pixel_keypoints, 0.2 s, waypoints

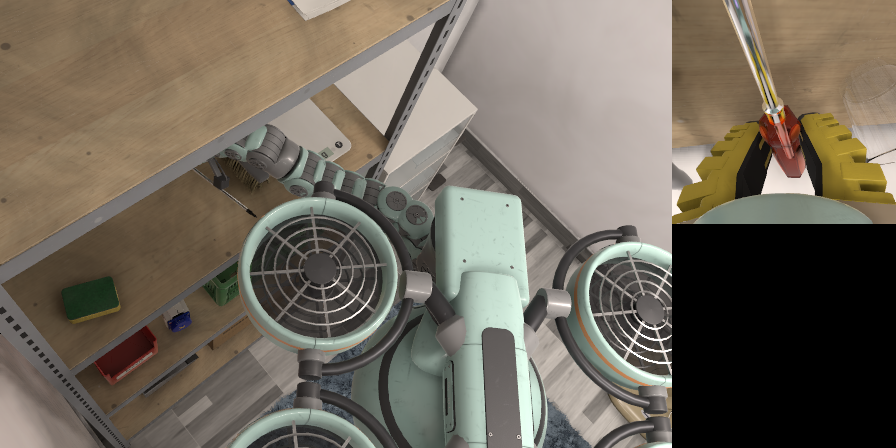R -330 -144 1320, -62 11 78, -55 65 -53, 21. Camera 1739, 19 -43 -88

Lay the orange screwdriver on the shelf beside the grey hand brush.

R368387530349397527341408535
